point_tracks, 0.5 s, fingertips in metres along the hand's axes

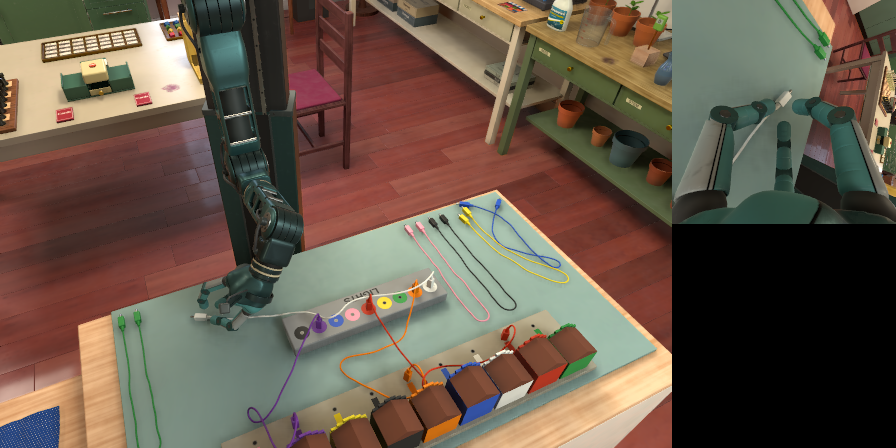R -248 173 982, -73 45 51, -28 -88 38, 25, tips 0 -21 153, 18 10 153, -18 10 153. Base. Camera 1708, 0 -72 -70
0: (251.3, 284.8, 0.921)
1: (215.6, 318.1, 0.974)
2: (211.4, 297.3, 0.991)
3 thumb: (0.000, -0.021, 0.153)
4 index: (0.018, 0.010, 0.153)
5 middle: (-0.018, 0.010, 0.153)
base: (0.000, 0.000, 0.000)

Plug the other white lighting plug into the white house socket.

0: (248.7, 285.7, 0.926)
1: (211.4, 318.4, 0.976)
2: (207.3, 297.7, 0.992)
